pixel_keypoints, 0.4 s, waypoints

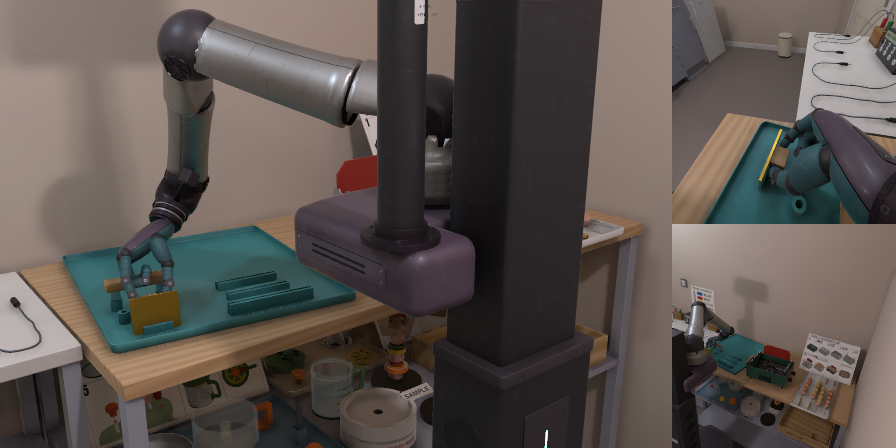R -307 120 1221, 28 93 -23, -88 15 -46, 17, tips 15 25 124, 16 70 125, 6 44 74, -10 41 66, -21 39 60. Base. Camera 520, -1 -96 -29

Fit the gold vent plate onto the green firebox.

R301506500324604498308608502t500511498i501489498m500500499r500500499l500500500 B500500500
